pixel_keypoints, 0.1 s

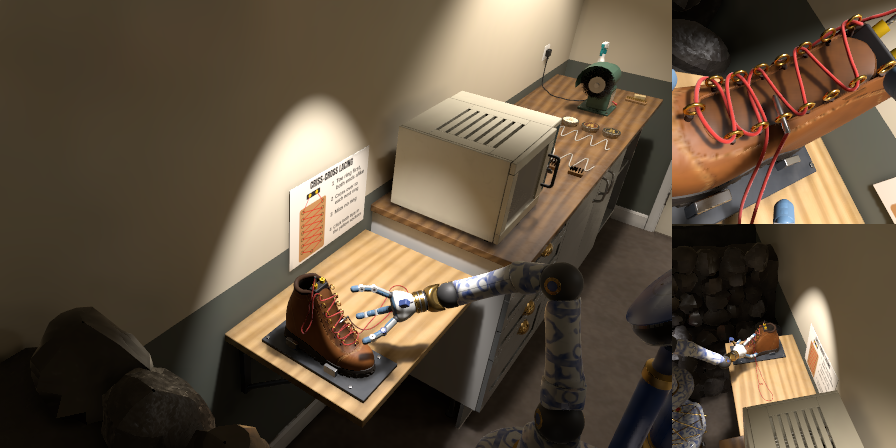R 68 248 1624, -98 21 -2, -17 -73 66, 142, tips 0 -82 146, 67 39 147, -68 39 146. Base. Camera 2038, 5 -84 -54

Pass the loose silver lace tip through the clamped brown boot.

R567620504531672503518596497t500500500i501500500m500500500 B500500500
